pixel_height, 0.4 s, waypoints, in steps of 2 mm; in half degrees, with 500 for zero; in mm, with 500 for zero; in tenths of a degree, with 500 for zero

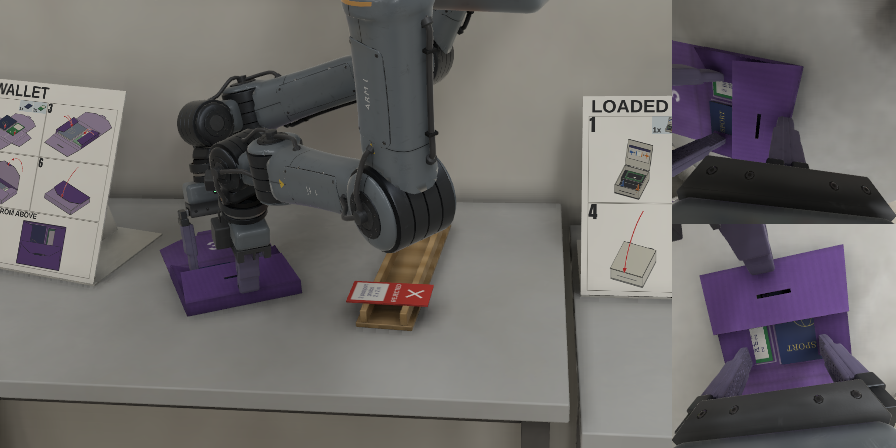R -213 761 1541, 8 96 -26, -95 0 -31, 94. L -172 751 1437, -6 98 18, 30 19 -93, 0. Base. Camera 1585, -2 42 91, 100 6 0

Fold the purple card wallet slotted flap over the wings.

R228260410500500500500 L248283414488501495501 B500500500
